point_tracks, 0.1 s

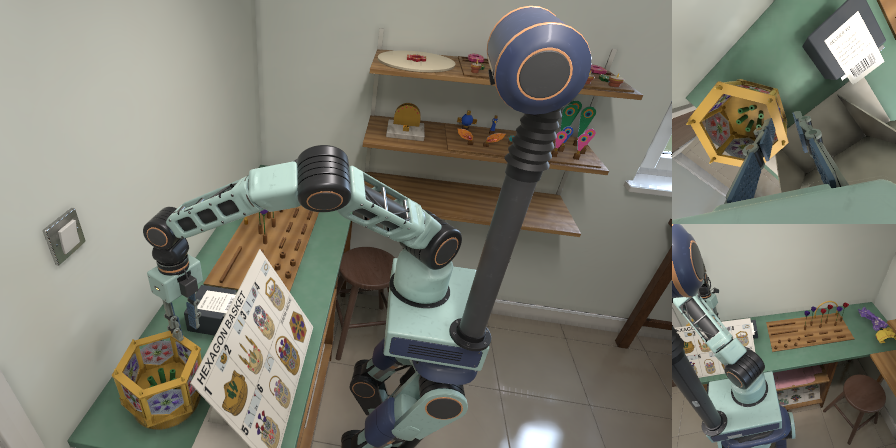R -355 240 1031, -6 83 56, 56 -43 70, 35. Base. Camera 970, 6 -83 -55
0: (177.1, 286.6, 0.964)
1: (174.8, 331.8, 1.012)
2: (193.7, 317.8, 1.051)
base: (0.000, 0.000, 0.000)

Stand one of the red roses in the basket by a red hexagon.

0: (189.8, 267.1, 1.006)
1: (182.8, 313.1, 1.048)
2: (207.7, 296.1, 1.100)
